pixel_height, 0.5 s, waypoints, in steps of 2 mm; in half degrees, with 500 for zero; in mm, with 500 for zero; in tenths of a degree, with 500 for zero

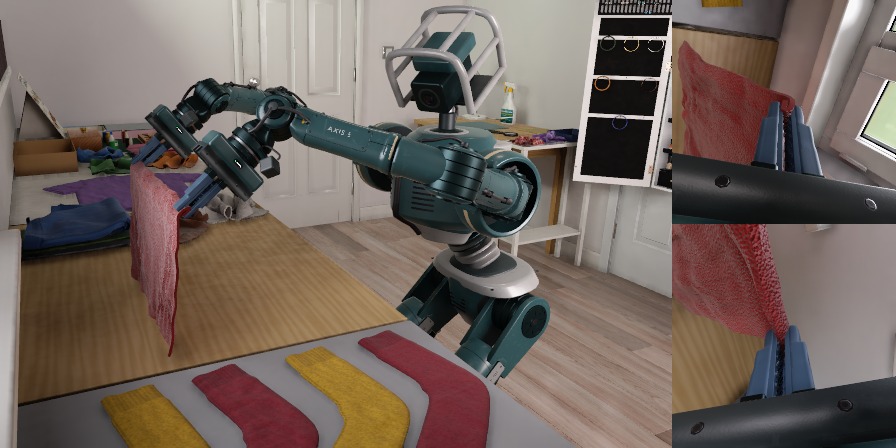R -410 268 1259, -69 62 -36, -55 -78 -29, 4. L -236 269 928, -68 63 -37, -57 -77 -28, 4. Base. Camera 1337, 0 30 95, 100 -1 0

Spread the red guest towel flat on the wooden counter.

R159177516503500494496 L211226516503499495496 B500500500
